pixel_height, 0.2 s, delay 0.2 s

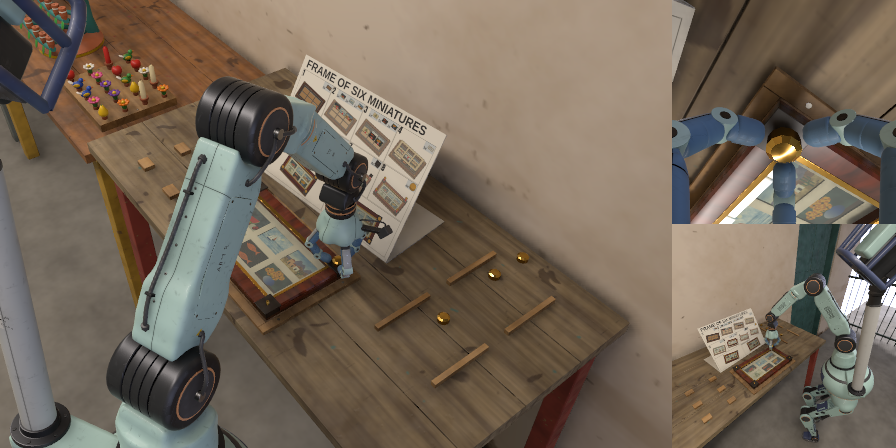R 19 1035 971, 0 100 0, -71 0 -70, 32, tips 0 -24 133, 20 12 132, -21 12 133. Base. Camera 1075, 1 69 72, 100 -1 0

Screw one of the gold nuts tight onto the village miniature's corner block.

R338262041500500500490t500504500i494496500m504497500
